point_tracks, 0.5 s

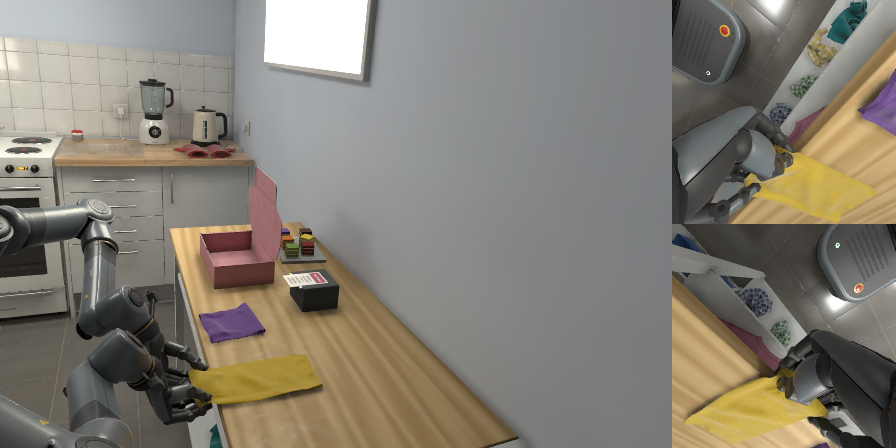R -266 358 976, 74 15 66, -35 92 19, 0, tips 15 44 121, 24 57 124, 6 59 124, -13 53 121. L -300 323 1057, 93 32 19, 36 -91 -19, 0, tips 18 -42 122, 24 -56 124, 6 -50 124, -13 -49 121. Base. Camera 1478, 9 -94 -32
0: (145.7, 405.0, 0.896)
1: (205.9, 394.6, 0.974)
2: (202.9, 402.9, 0.978)
3: (0.015, 0.044, 0.121)
4: (0.024, 0.057, 0.124)
5: (0.006, 0.059, 0.124)
6: (-0.013, 0.053, 0.121)
10: (144.9, 354.6, 1.035)
11: (200.7, 365.5, 1.055)
12: (198.0, 373.2, 1.059)
13: (0.018, -0.042, 0.122)
14: (0.024, -0.056, 0.124)
15: (0.006, -0.050, 0.124)
16: (-0.013, -0.049, 0.121)
base: (0.000, 0.000, 0.000)

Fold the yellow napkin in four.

0: (144.7, 403.3, 0.893)
1: (205.2, 393.1, 0.971)
2: (202.2, 401.4, 0.975)
3: (0.020, 0.068, 0.109)
4: (0.023, 0.039, 0.116)
5: (0.006, 0.051, 0.121)
6: (-0.013, 0.054, 0.121)
10: (145.3, 351.5, 1.036)
11: (201.2, 362.1, 1.057)
12: (198.5, 369.8, 1.060)
13: (0.021, -0.068, 0.109)
14: (0.023, -0.041, 0.118)
15: (0.006, -0.039, 0.120)
16: (-0.013, -0.048, 0.121)
